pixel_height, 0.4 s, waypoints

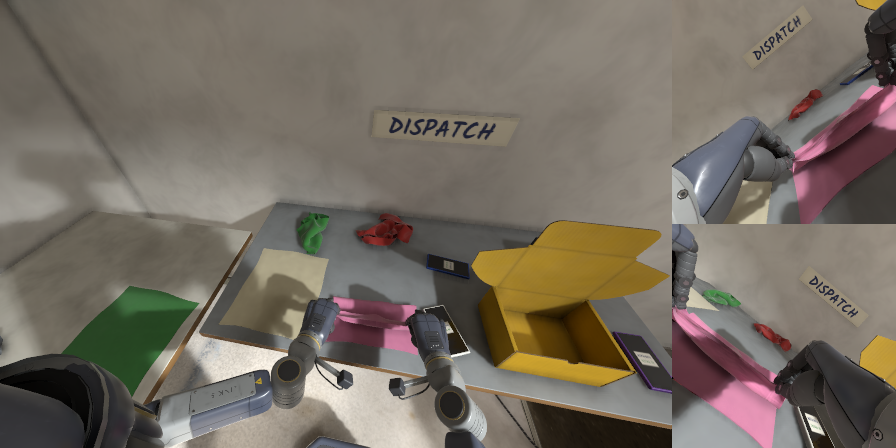R 202 640 303, -1 82 57, 0 -57 82, 0, tips 14 42 125, 21 49 125, 3 50 126, -12 47 122, -28 49 109. L -5 639 334, 20 82 54, -28 57 -77, 0, tips 14 -44 124, 22 -52 126, 3 -48 124, -12 -47 122, -28 -49 109. Base. Head 10 42. Camera 685, 0 67 74, 100 0 0

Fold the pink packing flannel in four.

R410320048t508545472i497474486m502486492r500501500l500501500 L333309049500500500500t507457473i496528486m503510494r500499500l500500500
